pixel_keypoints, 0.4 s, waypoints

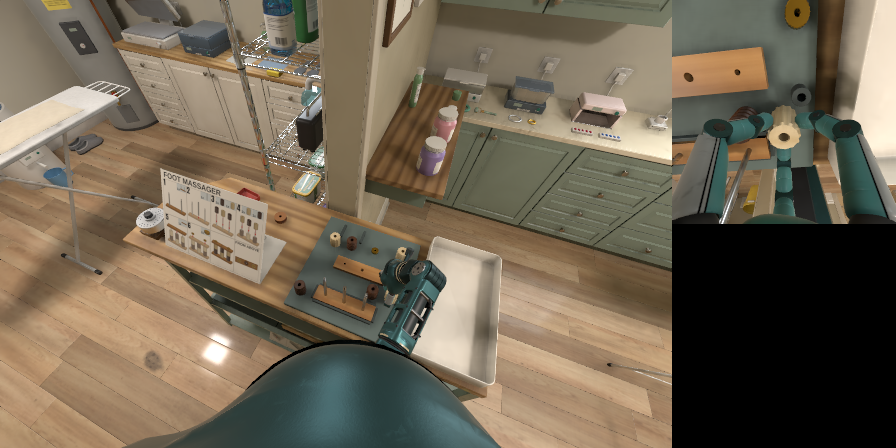R 176 219 858, 0 61 79, 53 67 -52, 32, tips 0 -24 151, 21 12 151, -21 12 152. Base. Camera 886, 0 -61 -79

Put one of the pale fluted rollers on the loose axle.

R559557419547581425556595432t500518492i479488488m522487488
